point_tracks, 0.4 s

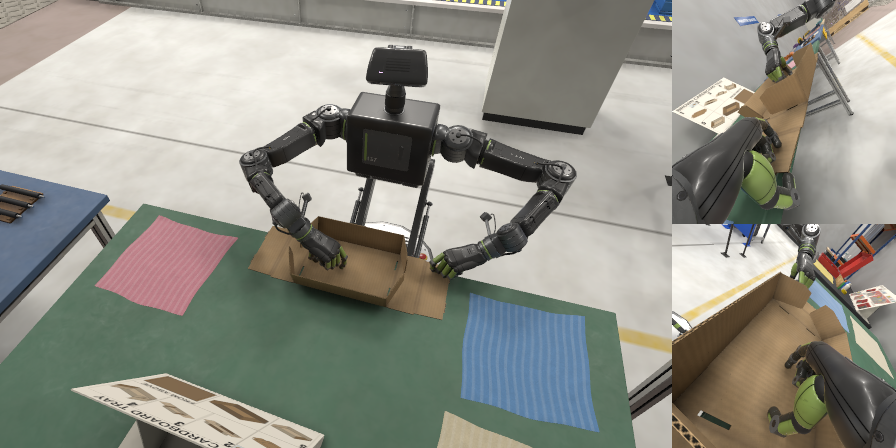R -23 117 1260, 4 69 72, 95 20 -24, 42, tips 15 8 118, 15 87 121, 6 44 74, -10 40 66, -22 39 59. L 315 147 1252, -32 68 66, 93 11 34, 25, tips 17 -19 106, 17 -74 107, 6 -43 74, -10 -40 66, -21 -39 59. Base. Camera 1014, -2 -68 -73
0: (325.3, 235.3, 1.174)
1: (317.6, 259.9, 1.268)
2: (337.3, 264.6, 1.253)
3: (0.015, 0.008, 0.118)
4: (0.015, 0.087, 0.121)
5: (0.006, 0.044, 0.074)
6: (-0.010, 0.040, 0.066)
7: (-0.022, 0.039, 0.059)
10: (462.4, 246.5, 1.173)
11: (447.8, 273.2, 1.259)
12: (434.9, 272.1, 1.244)
13: (0.017, -0.019, 0.106)
14: (0.017, -0.074, 0.107)
15: (0.006, -0.043, 0.074)
16: (-0.010, -0.040, 0.066)
17: (-0.021, -0.039, 0.059)
base: (0.000, 0.000, 0.000)

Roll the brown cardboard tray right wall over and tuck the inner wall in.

0: (325.9, 238.6, 1.183)
1: (317.3, 262.0, 1.278)
2: (336.8, 267.1, 1.264)
3: (0.016, 0.008, 0.118)
4: (0.015, 0.086, 0.121)
5: (0.006, 0.044, 0.075)
6: (-0.010, 0.040, 0.065)
7: (-0.021, 0.039, 0.059)
10: (458.5, 246.5, 1.172)
11: (444.2, 273.3, 1.258)
12: (431.2, 272.2, 1.243)
15: (0.006, -0.043, 0.075)
16: (-0.010, -0.040, 0.067)
17: (-0.021, -0.039, 0.060)
